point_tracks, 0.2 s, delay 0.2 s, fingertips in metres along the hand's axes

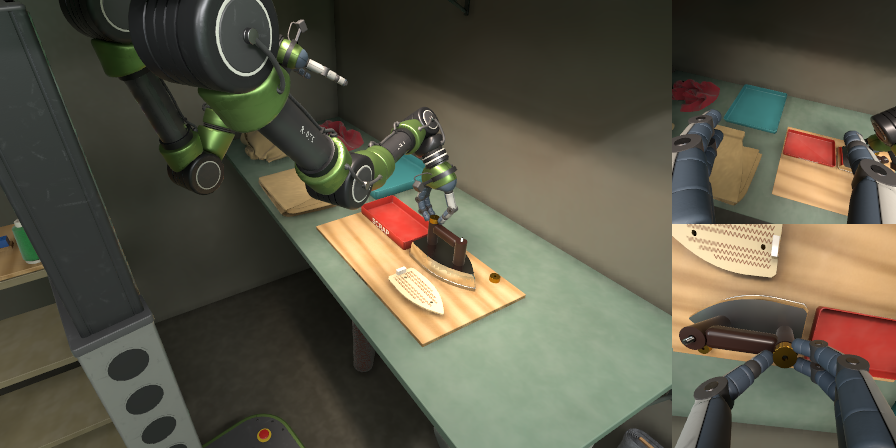R 257 -21 1113, 4 83 55, -68 -38 63, 19, tips 0 -20 146, 12 17 147, -12 17 147. L -32 -383 1112, 67 19 71, 61 41 -68, 126, tips 0 75 145, 12 -74 147, -12 -74 147. Base. Camera 1646, -4 -84 -55
0: (438.4, 173.5, 1.047)
1: (440.6, 217.8, 1.101)
2: (428.1, 212.2, 1.126)
3 thumb: (0.000, -0.020, 0.146)
4 index: (0.012, 0.017, 0.147)
5 middle: (-0.012, 0.017, 0.147)
10: (288.0, 53.3, 1.026)
11: (340.3, 80.0, 1.062)
12: (306.9, 70.4, 1.162)
13 thumb: (0.000, 0.075, 0.145)
14 index: (0.012, -0.074, 0.147)
15 middle: (-0.012, -0.074, 0.147)
base: (0.000, 0.000, 0.000)

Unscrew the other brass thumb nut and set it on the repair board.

0: (438.7, 173.1, 1.046)
1: (437.7, 216.6, 1.104)
2: (431.5, 213.1, 1.119)
3 thumb: (0.000, -0.011, 0.143)
4 index: (0.012, 0.009, 0.144)
5 middle: (-0.012, 0.010, 0.144)
10: (287.9, 53.3, 1.026)
11: (340.2, 80.0, 1.062)
12: (306.9, 70.3, 1.162)
